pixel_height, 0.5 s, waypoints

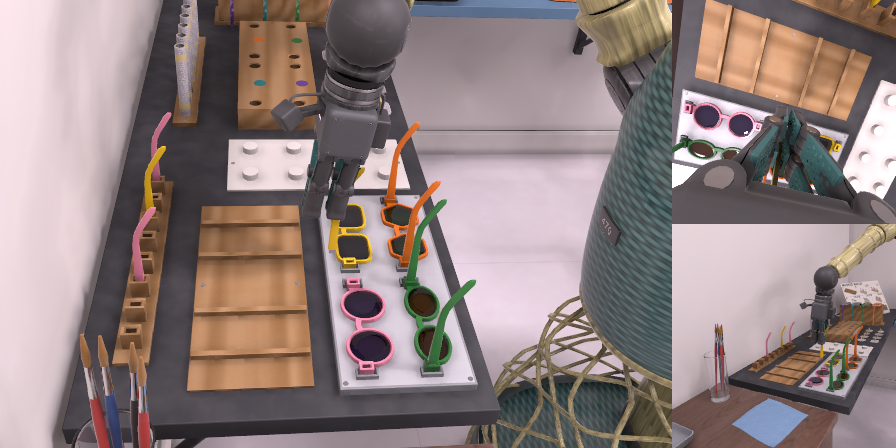R 18 524 691, -14 99 -1, -9 0 100, 4. Camera 640, 4 63 78, 100 -6 0

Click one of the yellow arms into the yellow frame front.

R335203114500500500496
